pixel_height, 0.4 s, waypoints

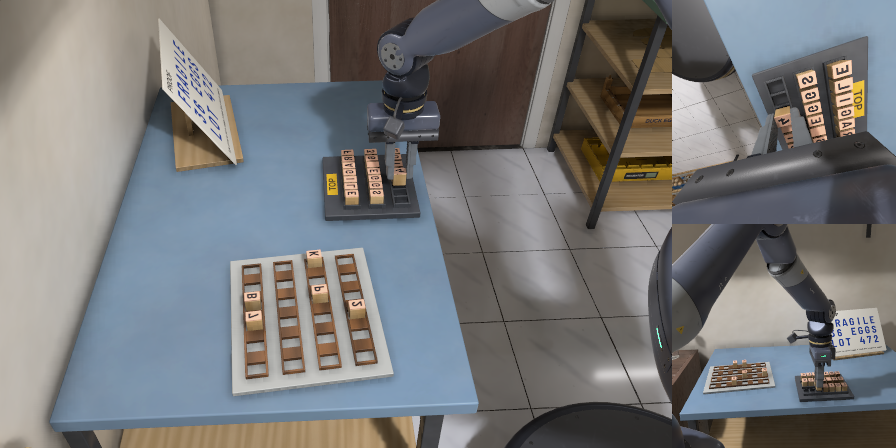R 101 642 853, 1 100 -1, -100 1 -4, 21. Camera 698, -1 67 75, 100 1 0

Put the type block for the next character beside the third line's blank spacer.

R398175043500500500490
